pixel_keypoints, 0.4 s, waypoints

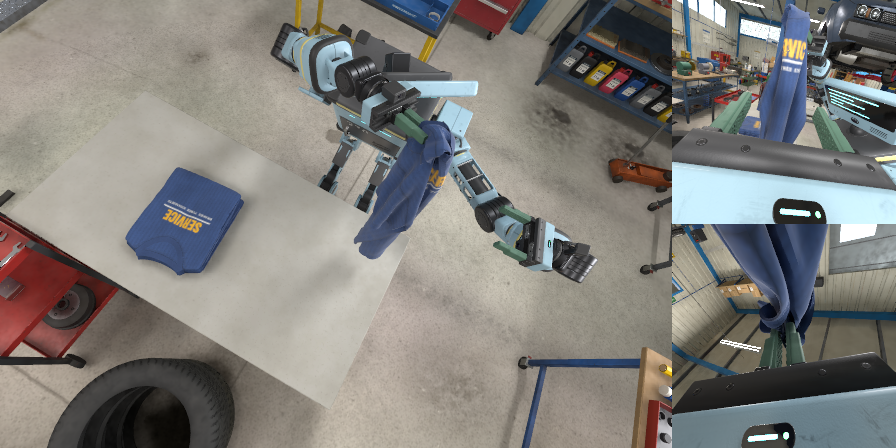R 165 -167 624, 59 70 -41, 81 -49 32, 7. L 382 8 762, -89 -42 -16, 33 -85 41, 84. Base. Camera 2043, 15 -38 -91

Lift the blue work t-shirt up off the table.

R545314500580371498593360501 L706535500 B500500500
